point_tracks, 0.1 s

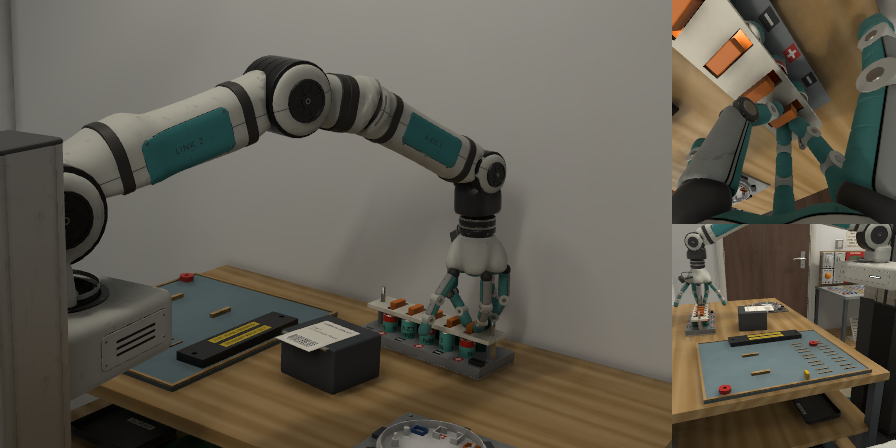R 231 160 1640, 1 97 23, 75 15 -65, 13, tips 0 -15 147, 98 -32 140, 8 11 147, -8 11 147, -98 -32 141. Base. Camera 644, 4 -97 -26
0: (475.8, 249.7, 1.612)
1: (466.1, 317.7, 1.651)
2: (482.5, 321.8, 1.629)
3: (0.000, -0.015, 0.147)
4: (0.098, -0.032, 0.140)
5: (0.008, 0.011, 0.147)
6: (-0.008, 0.011, 0.147)
7: (-0.098, -0.032, 0.141)
base: (0.000, 0.000, 0.000)

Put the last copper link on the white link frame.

0: (476.0, 248.5, 1.611)
1: (465.7, 316.3, 1.650)
2: (483.2, 320.7, 1.628)
3: (0.000, -0.016, 0.147)
5: (0.008, 0.012, 0.147)
6: (-0.010, 0.012, 0.147)
7: (-0.098, -0.032, 0.140)
